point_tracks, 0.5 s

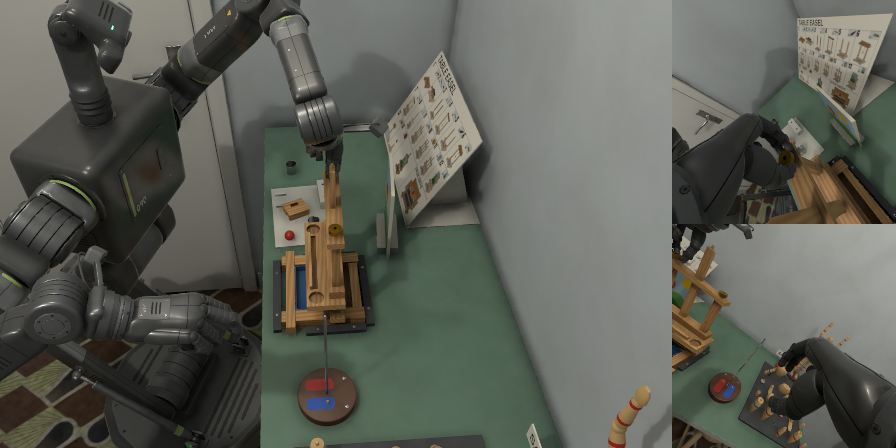R -182 171 837, 42 60 68, 89 -40 -20, 46, tips 15 16 124, 24 77 125, 6 77 125, -10 40 66, -21 39 59. L -7 -107 1139, 1 71 71, -5 70 -71, 17, tips 15 -30 124, 23 -61 124, 6 -63 125, -10 -40 65, -21 -40 58. Base. Camera 1021, 0 -71 -71
0: (162.5, 296.6, 0.755)
1: (194.6, 345.3, 0.844)
2: (232.3, 329.4, 0.831)
3: (0.015, 0.016, 0.124)
4: (0.024, 0.077, 0.125)
5: (0.006, 0.077, 0.125)
6: (-0.010, 0.040, 0.066)
7: (-0.021, 0.039, 0.059)
10: (330.7, 120.7, 1.054)
11: (331.3, 176.2, 1.126)
12: (332.2, 164.4, 1.152)
13: (0.015, -0.030, 0.124)
14: (0.023, -0.061, 0.124)
15: (0.006, -0.063, 0.125)
16: (-0.010, -0.040, 0.065)
17: (-0.021, -0.040, 0.058)
base: (0.000, 0.000, 0.000)

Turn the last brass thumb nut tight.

0: (162.7, 296.8, 0.755)
1: (194.9, 345.5, 0.844)
2: (232.4, 329.6, 0.831)
10: (330.0, 120.5, 1.055)
11: (327.1, 172.7, 1.133)
12: (334.6, 167.5, 1.145)
13: (0.015, -0.037, 0.122)
14: (0.023, -0.059, 0.124)
15: (0.006, -0.058, 0.123)
16: (-0.010, -0.040, 0.059)
17: (-0.021, -0.040, 0.055)
